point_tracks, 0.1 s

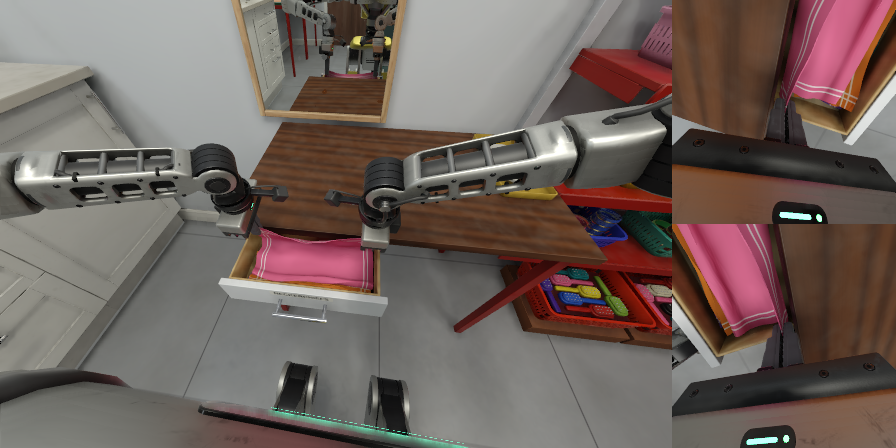R 77 37 512, 2 45 89, 12 -89 45, 2. L -189 11 533, -1 46 89, -12 88 -46, 2. Base. Head 8 50. Camera 1164, 0 -64 -77
0: (375.9, 213.1, 0.406)
1: (368.4, 243.5, 0.508)
2: (368.9, 234.7, 0.517)
10: (236.2, 200.1, 0.426)
11: (254.1, 231.9, 0.528)
12: (256.6, 223.7, 0.538)
base: (0.000, 0.000, 0.000)
head: (0.140, 0.874)

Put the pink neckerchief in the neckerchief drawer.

0: (374.4, 224.7, 0.409)
1: (367.4, 250.9, 0.513)
2: (367.8, 242.7, 0.522)
10: (235.7, 211.8, 0.429)
11: (254.4, 239.4, 0.533)
12: (256.6, 231.8, 0.542)
head: (0.139, 0.873)
